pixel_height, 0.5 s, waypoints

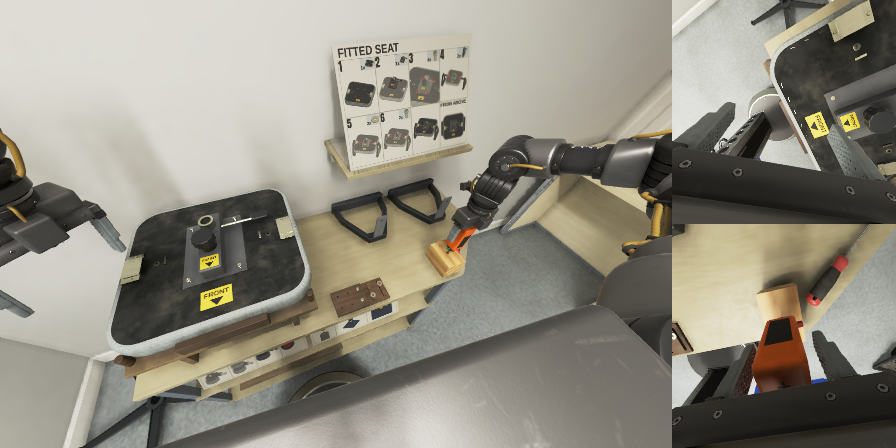R 403 576 439, 1 100 0, 93 0 36, 65. L -388 300 158, -9 99 -14, 33 16 93, 110. Base. Head -15 50. Camera 752, 0 77 64, 100 0 0

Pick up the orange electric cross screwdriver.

R458237160500500500500 L073271452
